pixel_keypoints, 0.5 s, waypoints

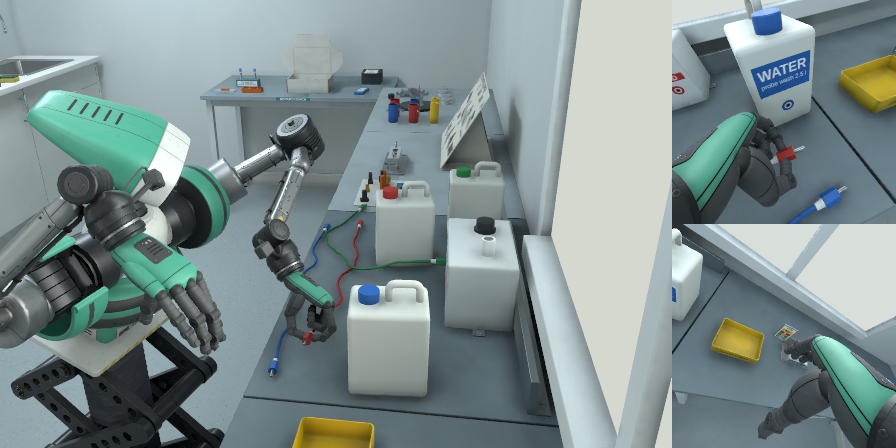R -209 137 846, 2 91 41, 91 15 -39, 96, tips 15 -12 123, 21 106 124, 4 106 125, -13 107 122, -28 104 102. L -52 229 1211, -11 99 -4, -98 -10 18, 3, tips 18 -33 106, 19 -58 107, 6 -44 66, -10 -40 59, -21 -40 53. Base. Camera 1600, -2 -91 -41

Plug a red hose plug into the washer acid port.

R333532500 L478573500468665498477667500t501490494i501510495m500499496r499498497l500499499 B500500500
